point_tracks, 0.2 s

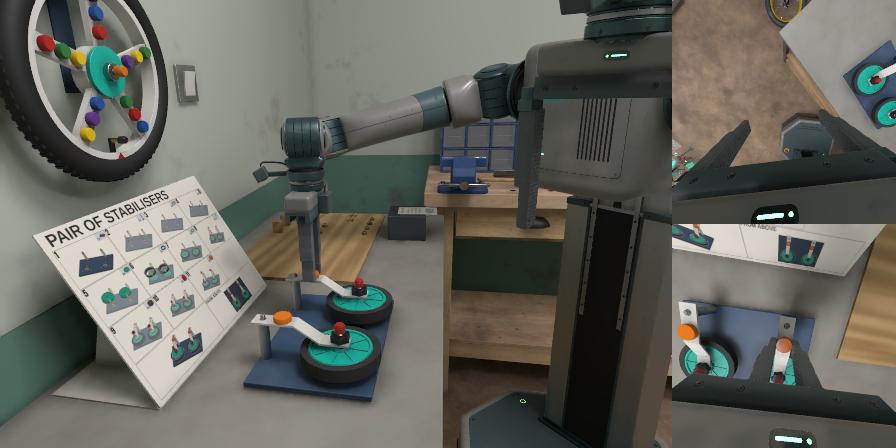R -47 92 874, 4 95 30, 23 -30 93, 28. L 250 3 421, 4 96 29, -72 -17 67, 128. Base. Camera 442, -4 -95 -29
0: (307.3, 211.2, 0.838)
1: (307.4, 275.2, 0.852)
2: (314.3, 265.4, 0.897)
10: (617.9, 93.8, 0.386)
11: (521.5, 213.8, 0.471)
12: (699.5, 242.2, 0.371)
base: (0.000, 0.000, 0.000)

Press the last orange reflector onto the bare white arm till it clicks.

0: (307.5, 214.8, 0.840)
1: (309.7, 275.6, 0.866)
2: (312.7, 271.4, 0.886)
10: (617.7, 93.7, 0.386)
11: (521.4, 213.7, 0.471)
12: (699.4, 241.9, 0.371)
